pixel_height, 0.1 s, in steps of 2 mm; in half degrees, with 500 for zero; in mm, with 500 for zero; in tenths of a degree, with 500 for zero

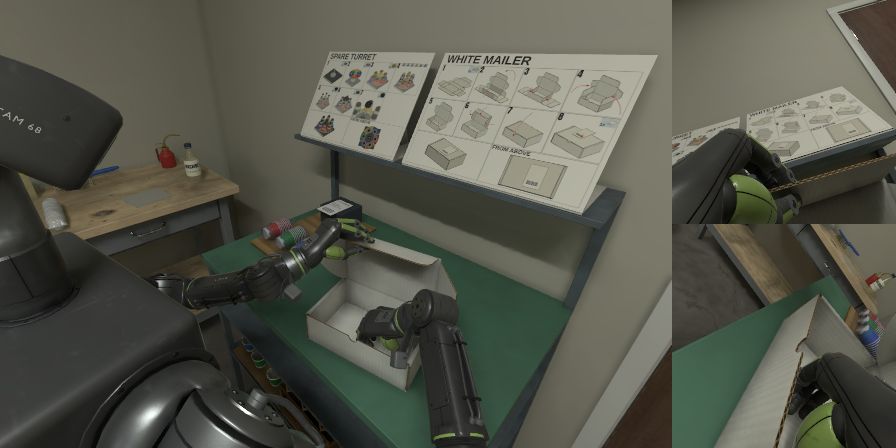R 83 604 508, 6 99 15, -83 -3 55, 50, tips 8 2 125, 20 66 124, 4 68 126, -12 69 121, -21 38 55. L 59 373 596, 90 31 30, -21 92 -32, 0, tips 19 -40 123, 23 -53 126, 4 -54 126, -14 -55 125, -29 -54 111. Base. Camera 1501, -1 48 88, 100 1 0

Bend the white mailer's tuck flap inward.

R377356441498500500497t503504501i500502501m500500500r500500500l500500500 L366244559495499503501t498484493i497513494m500507497r502510496l501506498 B500500500
